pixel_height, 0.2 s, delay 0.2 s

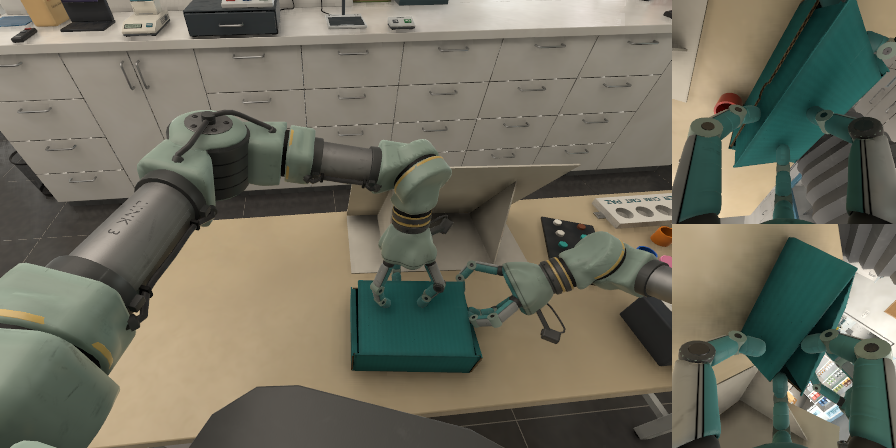R 241 558 325, -83 56 -3, -56 -83 -3, 45, tips 0 -30 133, 28 12 134, -28 11 132. L 118 516 327, 1 97 -23, 89 -12 -44, 57, tips 0 38 146, 33 -19 147, -29 -18 146. Base. Camera 623, 0 71 70, 100 0 0

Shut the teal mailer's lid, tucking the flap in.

R484296093500500500498t500501500i499497497m501501500 L398296085524500502501t500500500i497501499m498494501 B500500500
